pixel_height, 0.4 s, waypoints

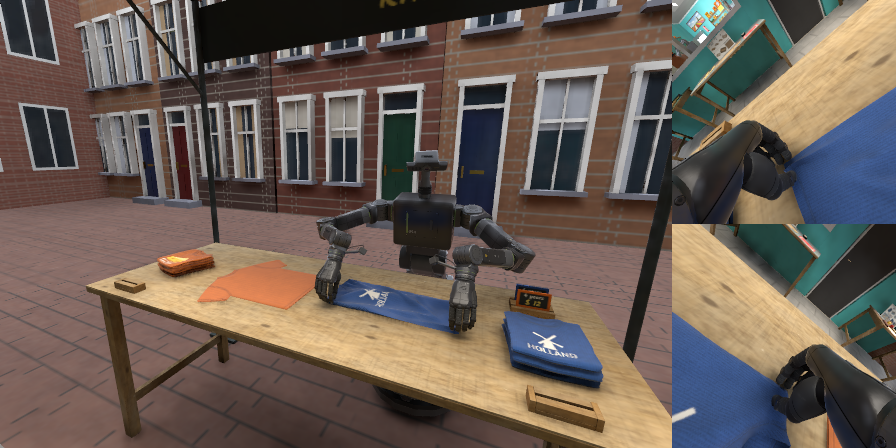R -15 519 1045, 0 100 0, -43 0 -90, 16, tips 15 31 125, 21 62 125, 4 62 125, -13 62 122, -27 62 109. L 371 518 864, 0 100 0, 43 0 90, 16, tips 15 -31 124, 21 -62 125, 4 -62 125, -13 -61 121, -28 -64 109. Base. Camera 545, 0 22 98, 100 0 0

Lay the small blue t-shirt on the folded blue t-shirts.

R330295037500500500510t500494500i500507500m500507500r500508500l500509500 L454321038500500500511t500507500i500492500m500493500r500491500l500492500 B499500500
